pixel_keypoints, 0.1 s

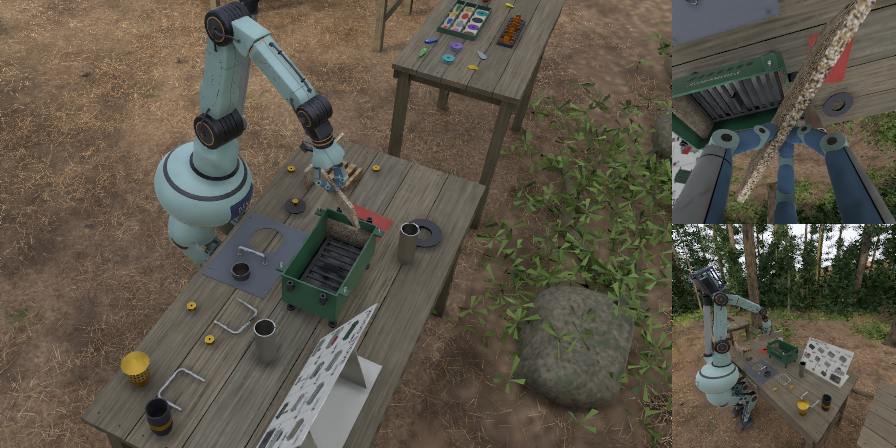R 2 -111 1900, 24 75 62, 90 -40 14, 5, tips 0 -17 146, 7 5 144, -3 5 145. Base. Camera 1575, 5 -70 -71

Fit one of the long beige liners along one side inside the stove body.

R488405477492460478509453473t500529482i471483474m529480470 B500500500
